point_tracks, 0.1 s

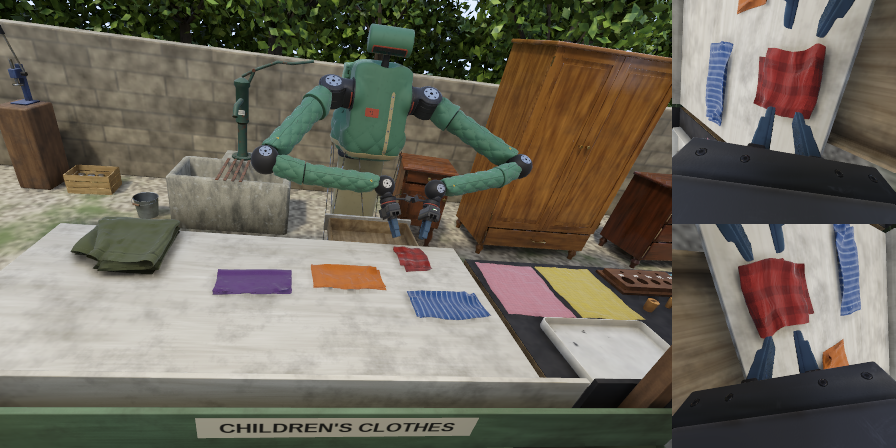R 247 43 1408, 21 97 -11, 15 -14 -98, 28. L 363 50 1424, -29 94 -18, -14 14 98, 25. Base. Camera 1565, 12 -87 -48
0: (388.3, 205.2, 1.421)
1: (393.1, 234.0, 1.432)
2: (396.8, 232.7, 1.385)
10: (429.1, 208.2, 1.445)
11: (420.0, 235.7, 1.446)
12: (424.3, 234.5, 1.402)
base: (0.000, 0.000, 0.000)

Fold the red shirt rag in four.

0: (392.0, 204.7, 1.378)
1: (395.8, 233.7, 1.405)
2: (399.6, 234.1, 1.358)
10: (433.0, 207.9, 1.400)
11: (421.7, 235.4, 1.420)
12: (426.4, 235.9, 1.372)
